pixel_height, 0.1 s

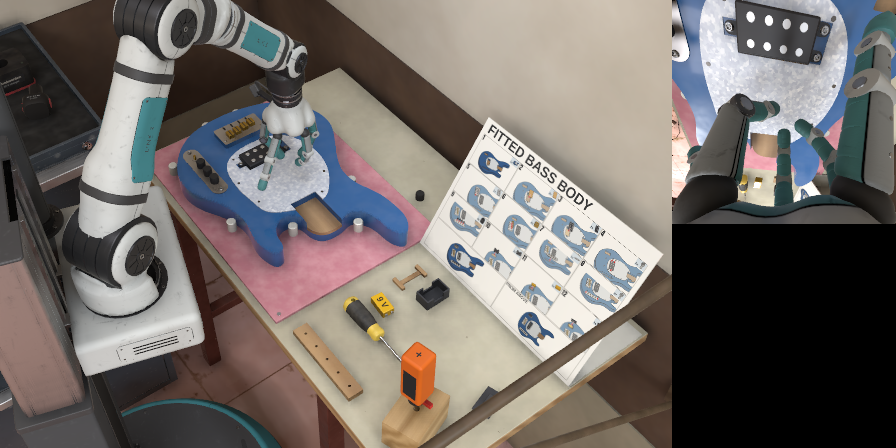R -118 1253 1332, 0 100 0, 99 0 -16, 28, tips 0 -22 146, 108 -35 134, 13 18 147, -13 18 147, -112 -36 130. Base. Camera 1354, -1 74 67, 100 2 0

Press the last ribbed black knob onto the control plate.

R316157095500529499499i504499496m500500500r501500500l500500500 B500500500
